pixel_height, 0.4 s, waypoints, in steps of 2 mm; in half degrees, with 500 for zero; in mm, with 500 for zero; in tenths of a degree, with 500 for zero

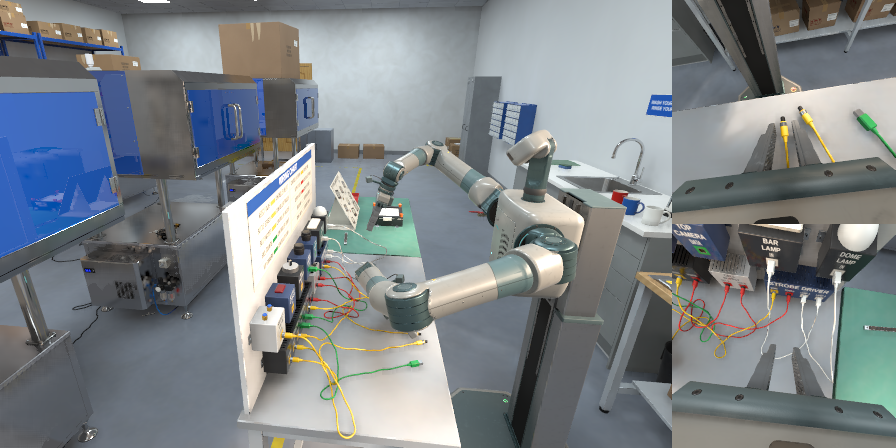R 150 567 1481, -34 94 4, 12 0 99, 30. L 265 782 1046, 61 79 -8, -13 0 -99, 30. Base. Camera 1623, 0 35 94, 100 0 0

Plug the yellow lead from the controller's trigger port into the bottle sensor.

R369225528500500500500 L411330420500500500470 B500500500
